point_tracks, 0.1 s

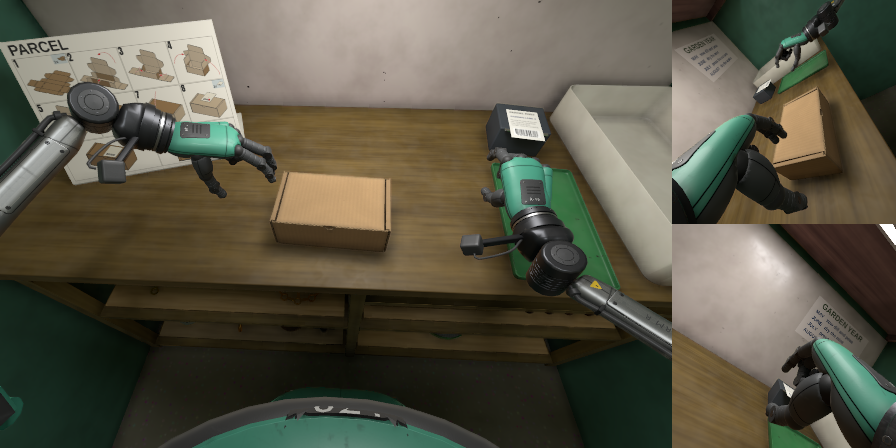R 286 -92 556, 4 -25 97, 4 -97 -26, 31, tips 15 16 125, 15 79 126, 6 44 74, -10 40 66, -22 40 59. L -161 -73 529, 25 50 83, -94 34 8, 80, tips 15 1 124, 23 -94 125, 6 -94 125, -10 -40 66, -22 -39 59. Base. Head 3 50. Camera 540, 0 -58 -82
0: (525.3, 181.7, 0.440)
1: (486.2, 187.4, 0.563)
2: (490.9, 160.1, 0.550)
3: (0.015, 0.016, 0.125)
4: (0.015, 0.079, 0.126)
5: (0.006, 0.044, 0.074)
6: (-0.010, 0.040, 0.066)
7: (-0.022, 0.040, 0.059)
10: (202.5, 130.7, 0.429)
11: (218.7, 191.5, 0.533)
12: (270.3, 171.9, 0.525)
13: (0.015, 0.001, 0.124)
14: (0.023, -0.094, 0.125)
15: (0.006, -0.094, 0.125)
16: (-0.010, -0.040, 0.066)
17: (-0.022, -0.039, 0.059)
base: (0.000, 0.000, 0.000)
head: (0.056, 0.879)

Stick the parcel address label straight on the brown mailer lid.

0: (539.2, 169.0, 0.461)
1: (500.9, 173.6, 0.582)
2: (504.9, 154.4, 0.572)
3: (0.015, 0.023, 0.124)
4: (0.016, 0.070, 0.125)
5: (0.006, 0.044, 0.073)
6: (-0.010, 0.040, 0.065)
7: (-0.021, 0.040, 0.059)
10: (202.5, 130.6, 0.429)
11: (218.8, 191.4, 0.533)
12: (270.2, 171.9, 0.525)
13: (0.015, 0.002, 0.124)
17: (-0.021, -0.039, 0.060)
